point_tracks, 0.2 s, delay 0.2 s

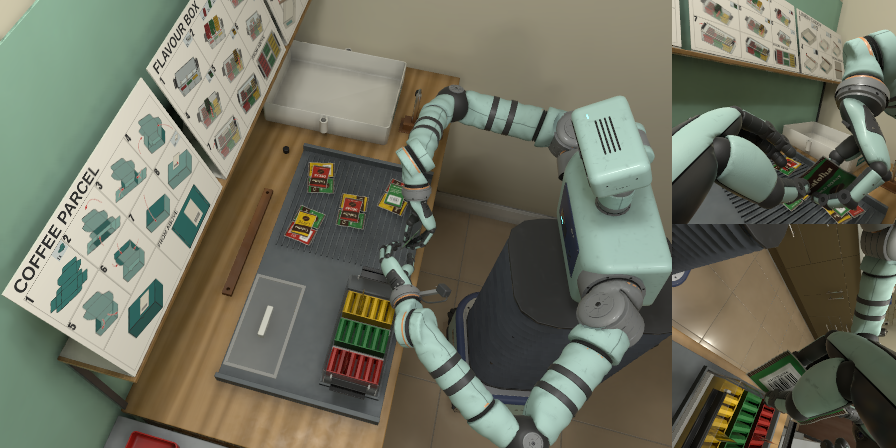R 171 40 1299, -46 70 54, 74 64 -20, 0, tips 13 33 104, 20 43 105, 3 45 105. L 149 61 1232, 35 -44 83, 80 60 -3, 22, tips 12 -22 105, 18 -57 105, 3 -57 105. Base. Camera 1343, 2 -52 -85
0: (436.6, 203.2, 1.234)
1: (404.8, 237.5, 1.301)
2: (411.3, 243.0, 1.297)
3: (0.013, 0.033, 0.104)
4: (0.020, 0.043, 0.105)
5: (0.003, 0.045, 0.105)
10: (387.0, 278.7, 1.132)
11: (409.6, 256.3, 1.231)
12: (394.3, 244.9, 1.232)
13: (0.012, -0.022, 0.105)
14: (0.018, -0.057, 0.105)
15: (0.003, -0.057, 0.105)
base: (0.000, 0.000, 0.000)

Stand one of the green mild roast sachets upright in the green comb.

0: (436.6, 203.2, 1.234)
1: (404.8, 237.5, 1.302)
2: (411.4, 243.0, 1.298)
3: (0.016, 0.049, 0.098)
4: (0.017, 0.033, 0.100)
5: (0.004, 0.039, 0.102)
10: (381.6, 273.9, 1.141)
11: (407.1, 253.6, 1.237)
12: (395.8, 243.6, 1.239)
13: (0.012, -0.028, 0.105)
14: (0.018, -0.053, 0.105)
15: (0.003, -0.052, 0.105)
